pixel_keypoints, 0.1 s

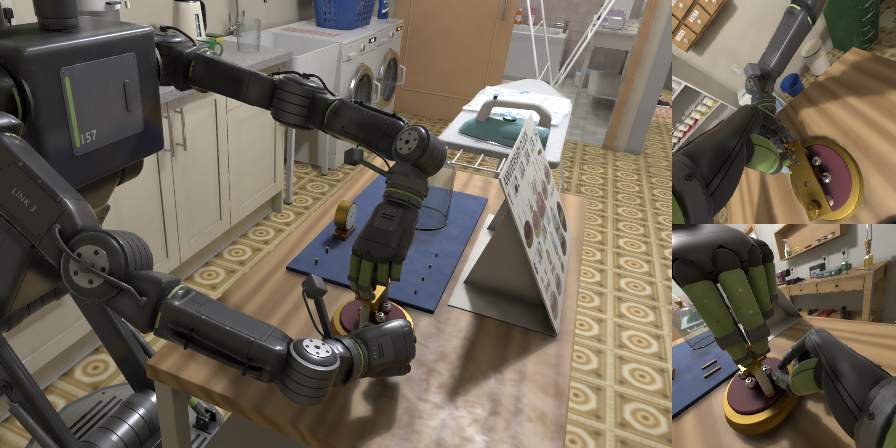R 78 168 865, 6 9 99, 99 -15 -4, 0, tips 17 38 124, 16 57 126, 6 44 75, -10 40 66, -21 39 59. L 50 99 839, -6 88 46, 49 -38 79, 8, tips 16 -34 124, 23 -58 125, 6 -56 125, -10 -42 56, -22 -42 51. Base. Camera 596, 6 -88 -47

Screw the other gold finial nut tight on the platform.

R548679508536667507554663506t484487501i500500500m500500500r500501500l500500500 L539493499535591496529601503t497490497i499505498m500502499r500498499l501501500 B500500500
